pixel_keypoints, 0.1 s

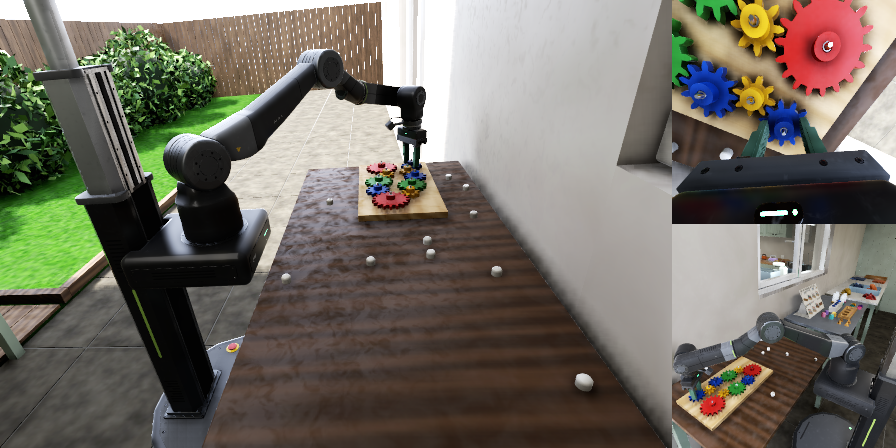R 273 -226 1349, 7 89 45, -46 -37 81, 44. Base. Camera 490, -8 -88 -46

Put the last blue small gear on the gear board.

R574356500579409500568403500 B500500500
